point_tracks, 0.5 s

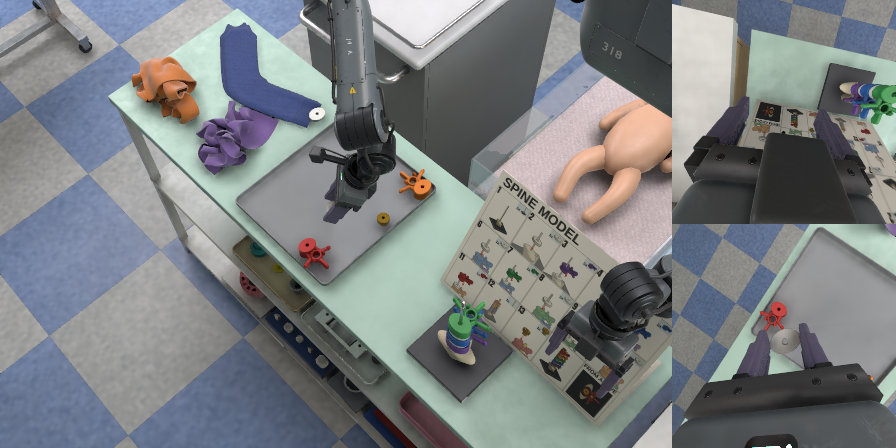R -7 -35 1591, -39 46 80, 5 -85 52, 42. L 404 238 1313, -15 67 73, -68 -60 42, 94. Base. Camera 1504, -7 -52 -85
0: (355.7, 175.6, 1.496)
1: (330.6, 218.9, 1.575)
2: (332.2, 193.1, 1.607)
10: (606.6, 324.5, 1.226)
11: (550.6, 343.3, 1.337)
12: (605.9, 389.8, 1.289)
base: (0.000, 0.000, 0.000)

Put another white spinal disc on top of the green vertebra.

0: (403.1, 204.4, 1.396)
1: (376.5, 249.6, 1.475)
2: (372.2, 231.4, 1.496)
10: (606.6, 324.5, 1.226)
11: (550.6, 343.2, 1.337)
12: (605.9, 389.8, 1.289)
